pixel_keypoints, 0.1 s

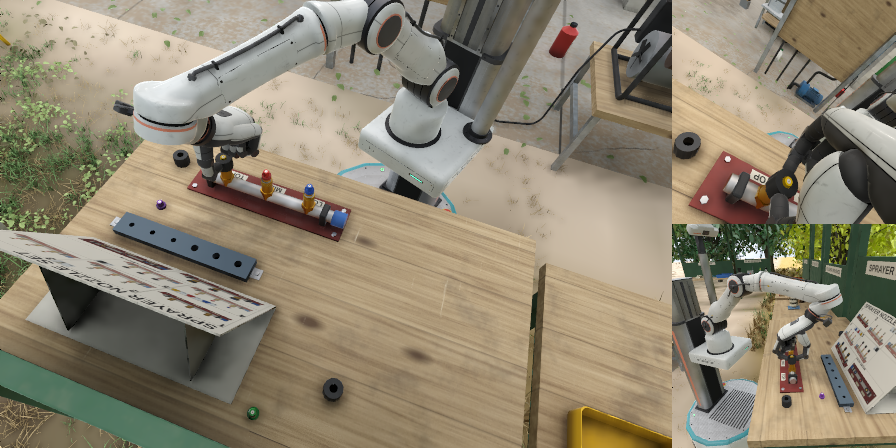R -242 -133 874, -11 54 84, 42 -74 53, 16, tips 24 39 155, 25 90 157, 9 64 89, -14 61 79, -31 59 72. Camera 767, 9 -55 -83

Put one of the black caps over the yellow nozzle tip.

R382347501387419497395398503t500499500i500501500m500500500r499500500l501500500
